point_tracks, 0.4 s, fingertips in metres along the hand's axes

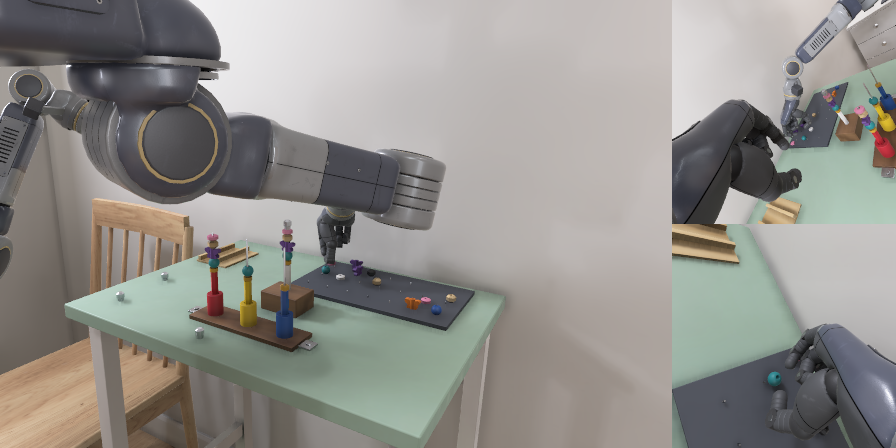R -20 79 1056, -4 96 26, -17 -27 95, 16, tips 17 25 106, 17 69 108, 6 44 74, -10 41 66, -22 39 60. L -344 -97 907, 41 87 28, -91 42 3, 14, tips 15 -27 125, 15 -68 126, 6 -44 74, -10 -40 66, -22 -39 60. Base. Camera 391, 2 -97 -26
0: (327.5, 205.5, 1.025)
1: (326.9, 262.4, 1.039)
2: (324.3, 256.8, 1.073)
3 thumb: (0.017, 0.025, 0.106)
4 index: (0.017, 0.069, 0.108)
5 middle: (0.006, 0.044, 0.074)
6 ring: (-0.010, 0.041, 0.066)
7 little: (-0.022, 0.039, 0.060)
10: (114.5, 110.6, 0.874)
11: (141.1, 174.8, 0.908)
12: (157.5, 167.0, 0.907)
13 thumb: (0.015, -0.027, 0.125)
14 index: (0.015, -0.068, 0.126)
15 middle: (0.006, -0.044, 0.074)
16 ring: (-0.010, -0.040, 0.066)
17 little: (-0.022, -0.039, 0.060)
base: (0.000, 0.000, 0.000)

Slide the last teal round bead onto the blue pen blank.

0: (327.4, 209.9, 1.033)
1: (327.6, 266.2, 1.049)
2: (324.6, 260.3, 1.083)
10: (114.5, 110.5, 0.874)
11: (141.1, 174.7, 0.907)
12: (157.4, 167.0, 0.906)
14 index: (0.015, -0.067, 0.125)
15 middle: (0.006, -0.043, 0.074)
17 little: (-0.021, -0.039, 0.060)
